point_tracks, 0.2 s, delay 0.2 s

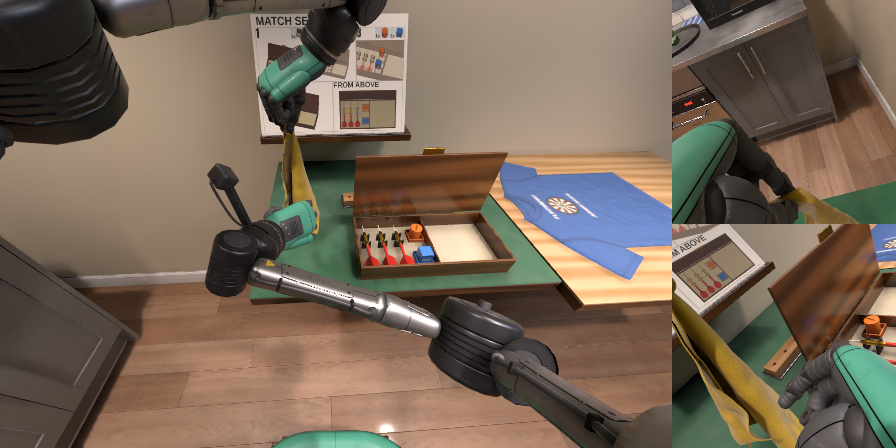R -101 -31 499, -35 -18 92, 92 -28 29, 22, tips 15 21 124, 15 73 125, 7 43 74, -10 40 66, -21 39 60. L -92 -185 452, -7 53 84, 96 -18 20, 0, tips 12 -42 124, 17 -53 126, 7 -45 63, -10 -43 56, -22 -42 51. Base. Head 0 39. Camera 511, 0 -72 -70
0: (297.9, 217.3, 0.389)
1: (275.8, 210.8, 0.493)
2: (295.7, 205.5, 0.505)
3: (0.015, 0.021, 0.124)
4: (0.015, 0.073, 0.125)
5: (0.007, 0.043, 0.074)
6: (-0.010, 0.040, 0.066)
7: (-0.021, 0.039, 0.060)
10: (277.7, 51.1, 0.351)
11: (291.2, 123.4, 0.454)
12: (280.4, 124.4, 0.450)
13: (0.012, -0.042, 0.124)
14: (0.017, -0.053, 0.126)
15: (0.007, -0.045, 0.063)
16: (-0.010, -0.043, 0.056)
17: (-0.022, -0.042, 0.051)
base: (0.000, 0.000, 0.000)
head: (-0.006, 0.674)

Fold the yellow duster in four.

0: (297.8, 217.3, 0.389)
1: (275.9, 210.7, 0.493)
2: (295.5, 205.6, 0.505)
3: (0.015, 0.022, 0.124)
5: (0.006, 0.043, 0.074)
10: (277.7, 51.1, 0.351)
11: (291.1, 123.3, 0.454)
12: (280.3, 124.4, 0.450)
13: (0.018, -0.064, 0.115)
14: (0.021, -0.031, 0.115)
17: (-0.021, -0.041, 0.051)
